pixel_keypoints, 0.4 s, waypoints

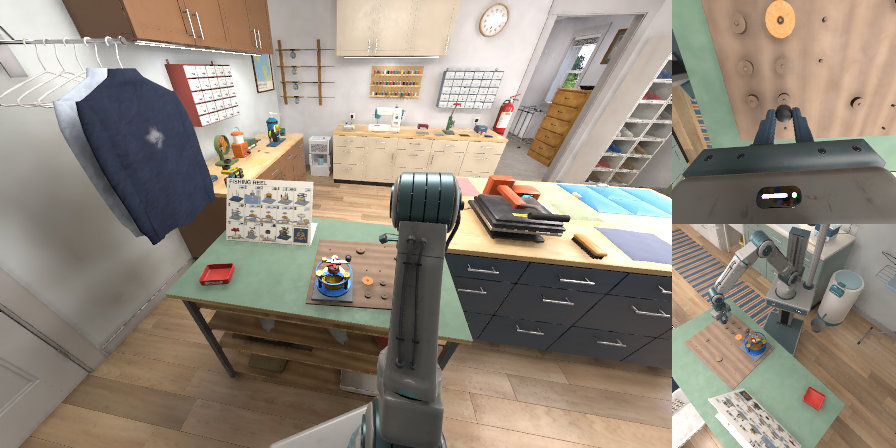R 244 174 828, -1 82 58, 4 -57 82, 24. Base. Camera 1542, 0 -82 -57

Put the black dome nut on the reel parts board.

R570539512565577522563571499 B500500500
